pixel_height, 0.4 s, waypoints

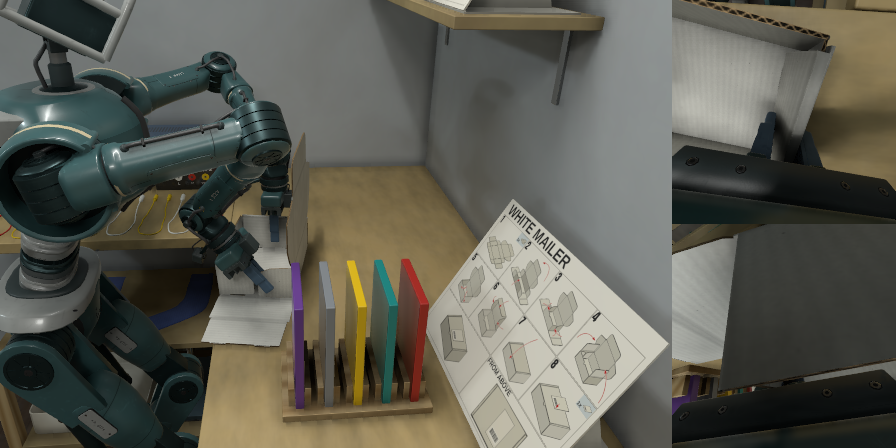R -132 631 990, 63 78 -4, 7 -1 100, 2. L -136 629 1220, 1 100 -4, 7 4 100, 22. Base. Camera 664, 1 44 90, 100 -2 0

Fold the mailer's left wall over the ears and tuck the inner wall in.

R267285029500500497498 L276233029503499501486 B500500500
